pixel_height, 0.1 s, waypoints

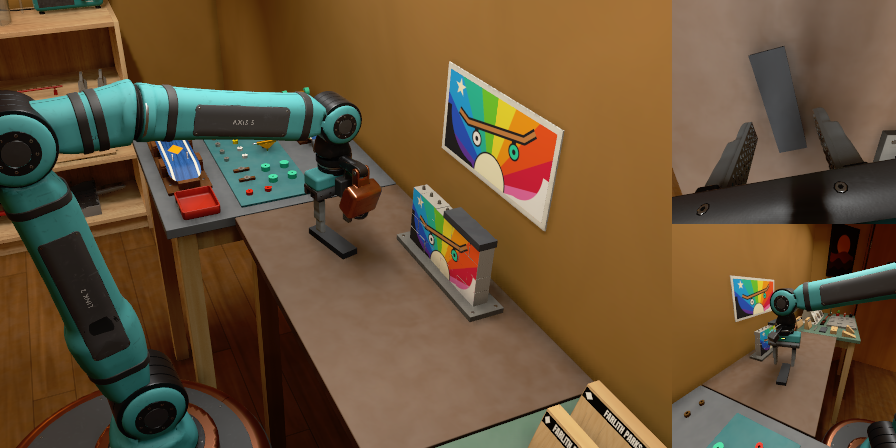R -6 744 1195, 0 100 -1, 81 0 58, 56. Camera 801, 0 53 85, 100 0 0

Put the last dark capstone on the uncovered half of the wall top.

R332221051501499500500
